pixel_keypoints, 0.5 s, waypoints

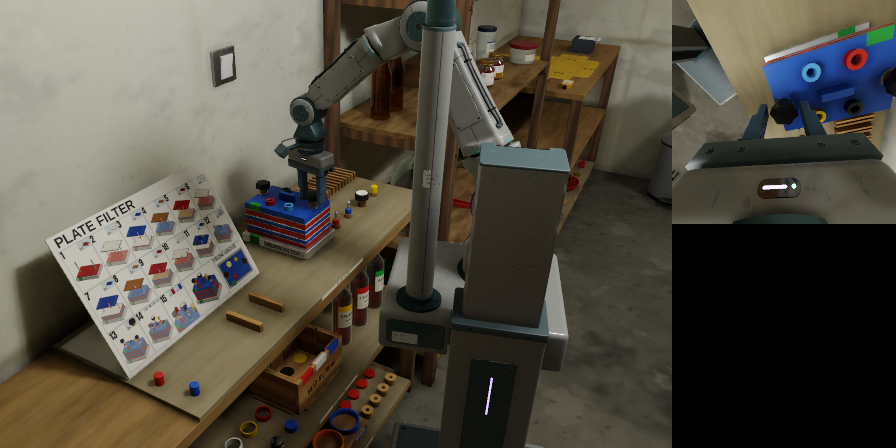R -58 -69 1529, 2 88 48, -75 -30 58, 46. Base. Camera 833, 0 -88 -48

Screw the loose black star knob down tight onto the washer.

R474389499488453518463459481 B500500500
